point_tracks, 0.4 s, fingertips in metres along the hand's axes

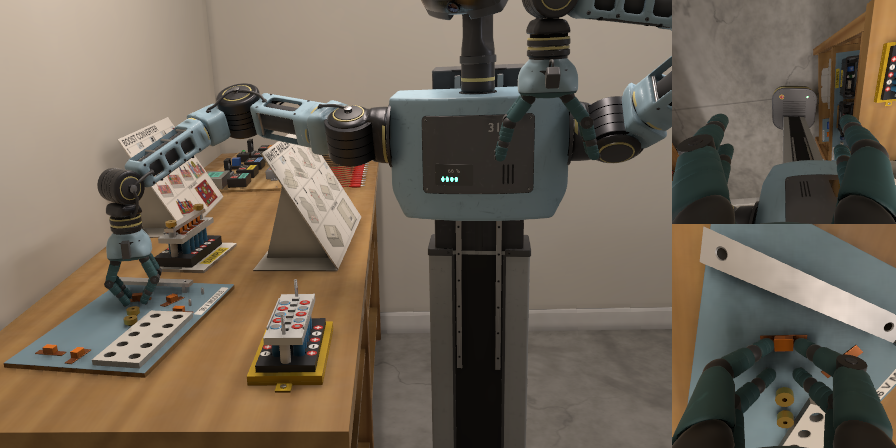R -396 140 1409, 5 96 27, 99 -9 13, 20, tips 19 -18 131, 19 18 131, -19 17 131, -19 -17 131. L 313 -111 1062, 6 96 28, -98 0 21, 112, tips 19 66 131, 19 -66 131, -19 -66 131, -19 66 131. Base. Camera 1390, -5 -96 -28
0: (127.0, 236.0, 1.376)
1: (124.5, 295.0, 1.406)
2: (145.2, 292.9, 1.411)
3 thumb: (0.019, -0.018, 0.131)
4 index: (0.019, 0.018, 0.131)
5 middle: (-0.019, 0.017, 0.131)
6 ring: (-0.019, -0.017, 0.131)
10: (546.9, 66.3, 1.028)
11: (499.4, 149.2, 1.076)
12: (591.2, 147.6, 1.048)
13 thumb: (0.019, 0.066, 0.131)
14 index: (0.019, -0.066, 0.131)
15 middle: (-0.019, -0.066, 0.131)
16 ring: (-0.019, 0.066, 0.131)
base: (0.000, 0.000, 0.000)

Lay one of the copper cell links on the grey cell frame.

0: (127.2, 236.6, 1.377)
1: (129.6, 295.1, 1.408)
2: (140.4, 294.0, 1.411)
3 thumb: (0.019, -0.009, 0.128)
4 index: (0.019, 0.005, 0.126)
5 middle: (-0.019, 0.003, 0.126)
6 ring: (-0.019, -0.003, 0.126)
10: (547.0, 66.3, 1.029)
11: (499.4, 149.2, 1.076)
12: (591.2, 147.7, 1.048)
